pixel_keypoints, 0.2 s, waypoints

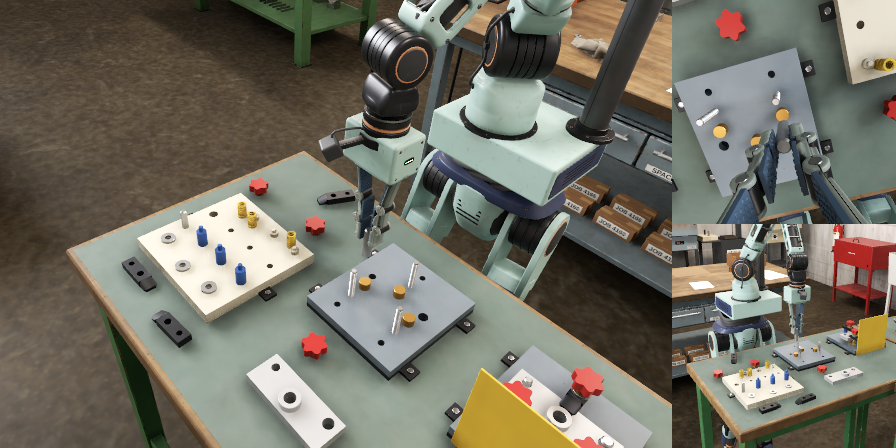R 53 8 818, -7 76 65, -67 -52 53, 15. Base. Camera 1543, 7 -76 -65

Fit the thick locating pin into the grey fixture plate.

R574432479566535485557524476 B500500500
